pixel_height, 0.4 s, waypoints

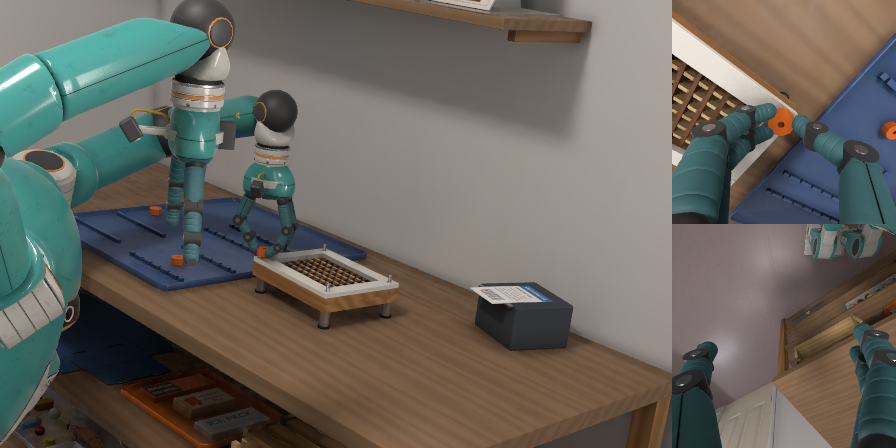R -133 368 1245, 0 100 0, -20 0 98, 126, tips 0 -75 146, 12 74 147, -12 74 147. L -64 554 1842, 0 100 0, -96 0 28, 15, tips 0 16 144, 12 -15 146, -12 -17 146. Base. Camera 637, 3 26 96, 99 -11 0

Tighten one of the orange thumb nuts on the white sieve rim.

R185231270 L262245084500507501509t500505500i500495500m500494500 B500500500
